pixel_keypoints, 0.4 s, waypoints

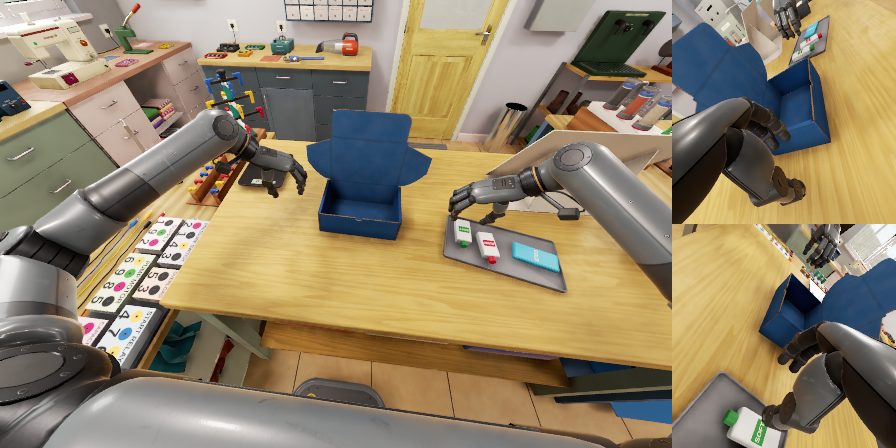R 351 -17 589, 0 55 84, -95 -27 17, 55, tips 17 11 123, 27 82 125, 6 82 124, -16 83 121. L -135 -93 623, 8 63 77, -97 23 -9, 51, tips 17 -13 124, 27 -81 125, 6 -81 124, -16 -81 121. Base. Head 7 50. Camera 563, 0 -64 -77

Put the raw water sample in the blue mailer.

R699479483682515501648510494t500500500i500500500m500500500r500500500 L438393501436453501464445502t500500500i500500500m500500500r500500500
